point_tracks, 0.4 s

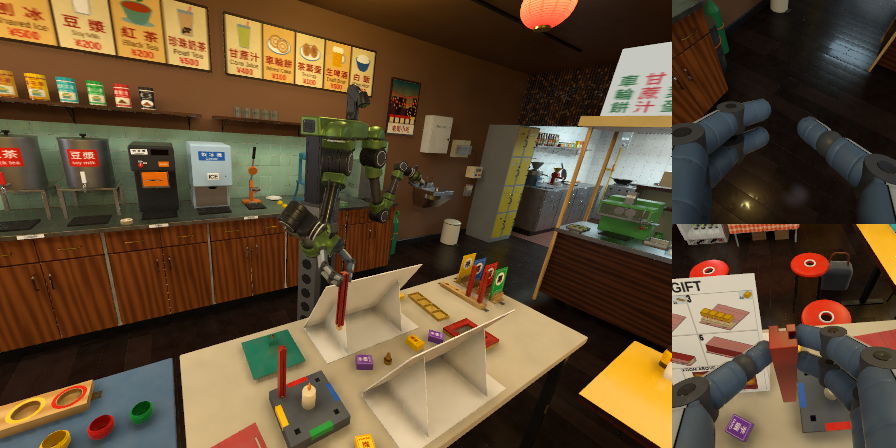R 18 142 743, 37 75 -55, -86 6 -50, 12, tips 0 -15 145, 12 15 146, -12 14 147. L 573 -278 1970, 42 34 84, 83 22 -51, 20, tips 0 19 145, 12 -18 147, -12 -18 146. Base. Camera 722, 7 -95 -31
0: (326.2, 241.0, 0.809)
1: (347.1, 275.7, 0.751)
2: (336.7, 277.6, 0.735)
3: (0.000, -0.015, 0.145)
4: (0.012, 0.015, 0.146)
5: (-0.012, 0.014, 0.147)
10: (413.4, 175.1, 1.869)
11: (419.3, 183.9, 1.960)
12: (413.7, 183.0, 1.980)
13: (0.000, 0.019, 0.145)
14: (0.012, -0.018, 0.147)
15: (-0.012, -0.018, 0.146)
base: (0.000, 0.000, 0.000)

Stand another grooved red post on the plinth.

0: (327.0, 240.2, 0.811)
1: (345.9, 275.2, 0.750)
2: (339.5, 276.3, 0.740)
3: (0.000, 0.001, 0.138)
4: (0.012, 0.003, 0.141)
5: (-0.012, -0.001, 0.140)
10: (413.5, 175.3, 1.872)
11: (419.4, 184.1, 1.962)
12: (413.8, 183.2, 1.983)
13: (0.000, 0.019, 0.146)
15: (-0.012, -0.018, 0.147)
base: (-0.019, -0.026, -0.039)
